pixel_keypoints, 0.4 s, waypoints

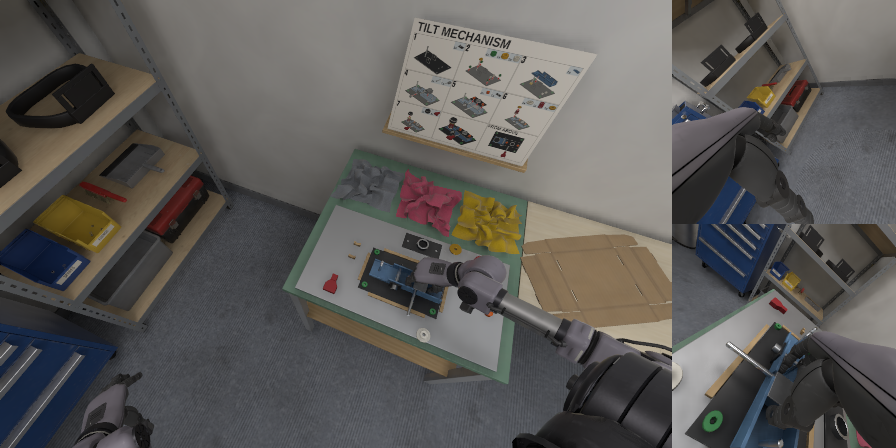R 253 186 872, 0 47 88, -92 -34 18, 29, tips 15 16 124, 23 77 126, 5 43 74, -11 41 65, -27 38 59. L -447 408 664, 0 50 87, 58 71 -41, 96, tips 15 12 123, 26 -105 124, 5 -106 125, -16 -106 122, -40 -102 103. Base. Head -36 60. Camera 1668, 0 -50 -87

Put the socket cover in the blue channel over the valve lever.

R596568479t500500500i500500500m500500500r500500500l500500501 E500500
